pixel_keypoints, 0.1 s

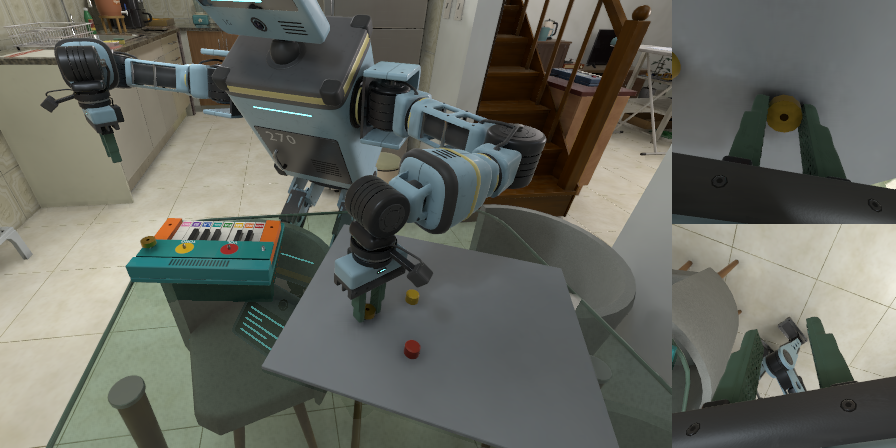R -555 -173 862, -2 83 56, -66 -43 61, 38. L 54 148 600, -1 83 56, -83 30 -47, 26. Base. Camera 479, 2 -83 -55

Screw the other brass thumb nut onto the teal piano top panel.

R261322500286399505270391495 L532518474520610480536597474 B500500500
